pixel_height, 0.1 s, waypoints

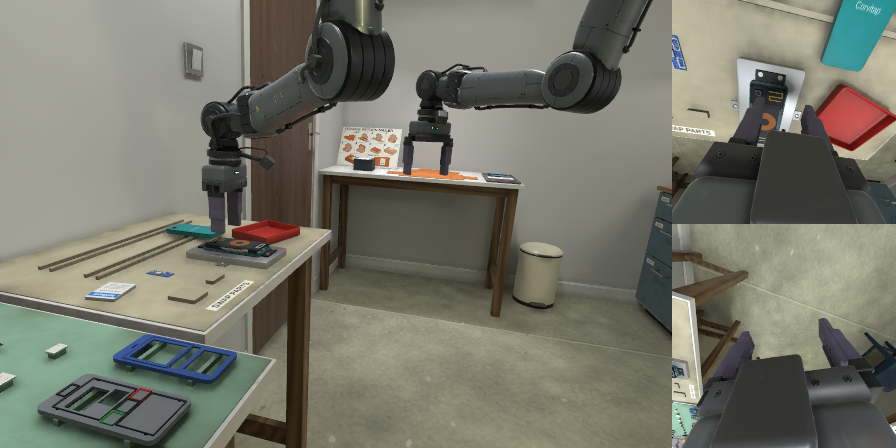R 239 103 1045, 0 100 0, 97 0 25, 94. L -221 208 815, 0 100 0, 27 0 96, 54. Base. Camera 268, 1 24 97, 100 -4 0

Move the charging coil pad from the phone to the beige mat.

R425169165500500500500 L235226059499501500500 B500500500
